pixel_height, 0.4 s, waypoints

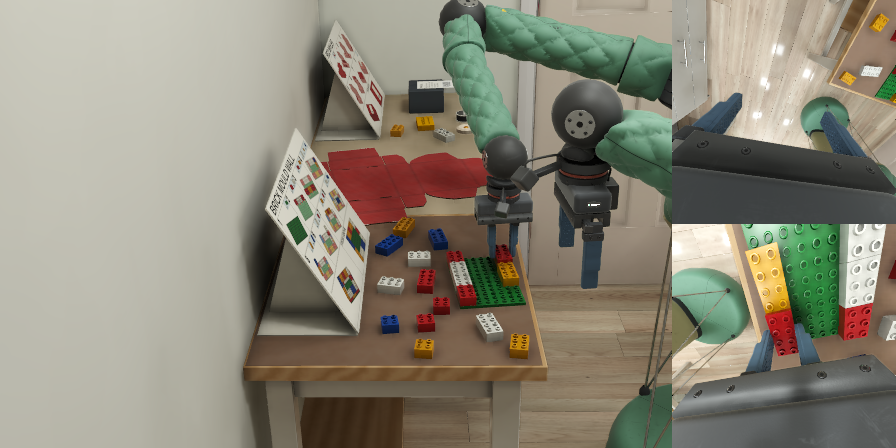R 295 857 1612, 0 100 0, -100 0 -2, 30. L 299 583 1063, 0 100 0, -1 0 100, 110. Camera 894, -3 43 90, 100 6 0

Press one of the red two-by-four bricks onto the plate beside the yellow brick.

R501259016500500500470 L577257312500500500500
